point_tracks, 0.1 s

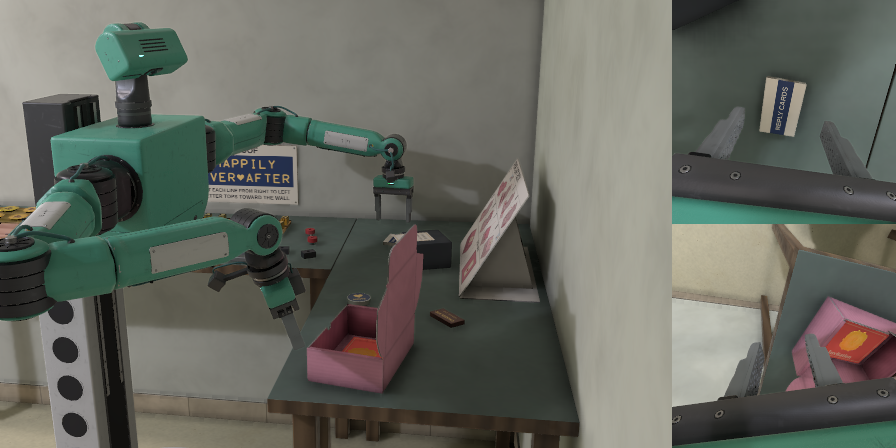R -73 193 1333, 29 86 41, -24 -35 90, 44. L 170 -21 2262, 2 96 27, -94 -7 33, 80. Base. Camera 714, -1 -96 -29
0: (271.1, 275.9, 1.284)
1: (296.8, 342.2, 1.305)
2: (289.8, 324.5, 1.362)
10: (392.4, 176.4, 2.229)
11: (376.3, 214.9, 2.278)
12: (408.9, 217.1, 2.245)
base: (0.000, 0.000, 0.000)

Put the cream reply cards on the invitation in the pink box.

0: (271.2, 276.1, 1.284)
1: (296.9, 342.5, 1.305)
2: (289.9, 324.7, 1.362)
10: (392.4, 185.1, 2.245)
11: (376.6, 223.1, 2.295)
12: (408.9, 225.5, 2.262)
